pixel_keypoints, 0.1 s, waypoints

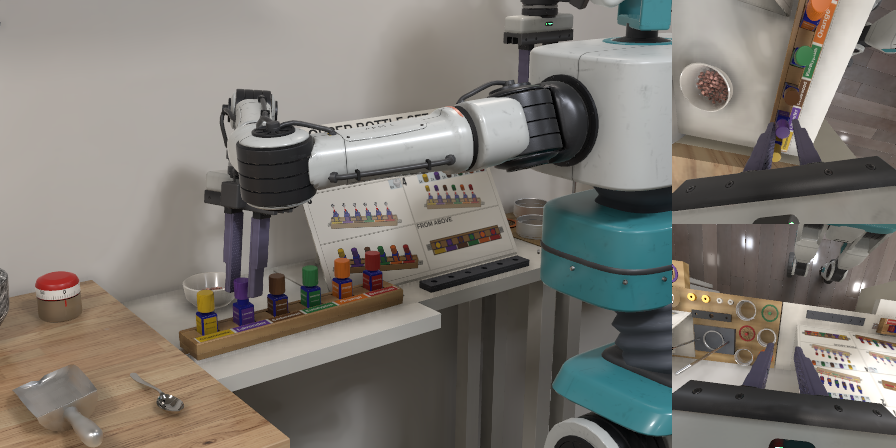R 368 -216 1703, 2 96 29, -84 17 -52, 38. L -137 92 1369, -7 98 17, 84 15 -53, 31. Base. Camera 554, -2 -96 -29

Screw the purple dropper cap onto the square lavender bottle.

R700226499708322499686327499 L404473493422592504390587496 B500500500
